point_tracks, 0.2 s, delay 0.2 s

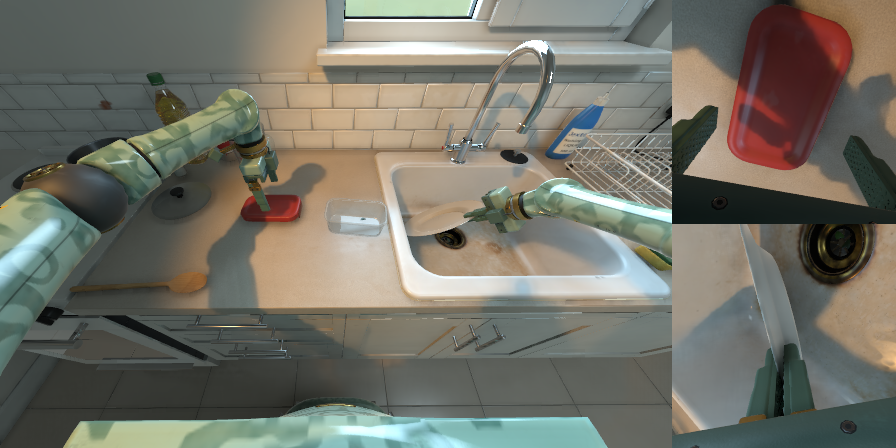R 405 -22 678, -37 16 92, 49 87 5, 3. L -183 -90 615, 7 65 76, 0 -76 65, 110. Camera 1389, 0 -65 -76
0: (512.2, 207.1, 0.567)
1: (467.2, 212.6, 0.677)
2: (470.7, 219.2, 0.678)
10: (253.4, 151.3, 0.524)
11: (272.8, 175.7, 0.657)
12: (263.5, 207.2, 0.573)

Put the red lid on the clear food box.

0: (510.7, 209.5, 0.573)
1: (466.3, 214.9, 0.682)
2: (469.3, 220.7, 0.683)
10: (253.0, 156.5, 0.533)
11: (272.6, 179.6, 0.666)
12: (262.5, 211.2, 0.581)
